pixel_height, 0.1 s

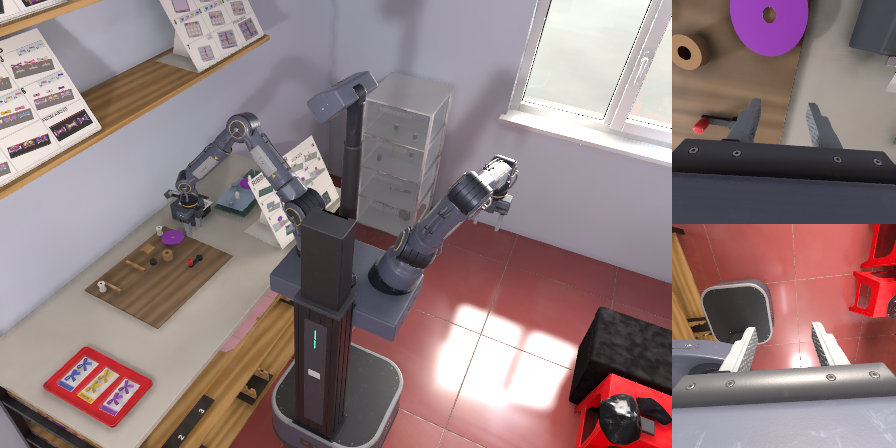R 553 1134 1388, 0 100 0, 89 0 -46, 62. L -490 1364 1579, 0 100 0, 39 0 92, 52. Base. Camera 1441, 3 64 77, 100 -4 0

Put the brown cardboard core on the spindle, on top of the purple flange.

R486222306 L181236070500500500500 B500500500
